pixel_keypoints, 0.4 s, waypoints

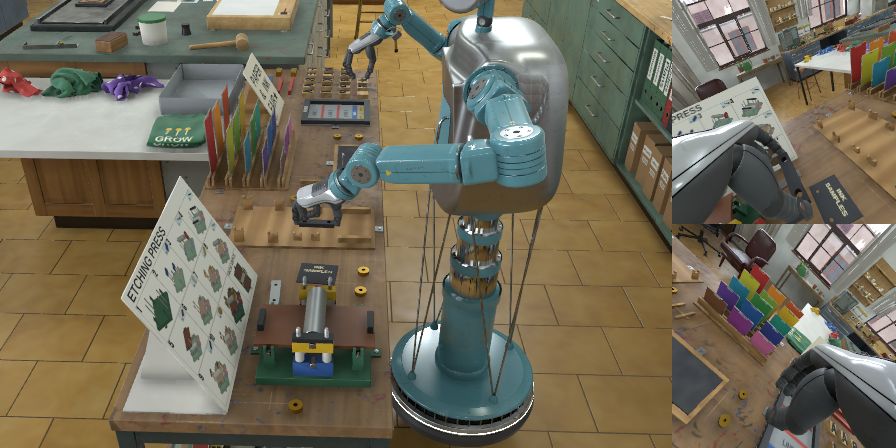R 75 -465 2134, 0 85 53, -100 -2 4, 27, tips 14 26 124, 21 68 125, 4 68 125. L -41 -8 1469, 2 61 79, 100 4 -5, 47, tips 15 -4 125, 15 -89 126, 6 -45 63. Base. Camera 949, 0 -85 -53

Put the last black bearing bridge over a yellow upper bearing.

R524219500532276500514276500t500500500i500500500m500500500 L478470423493528428467526428t502469497i502529497m500500500
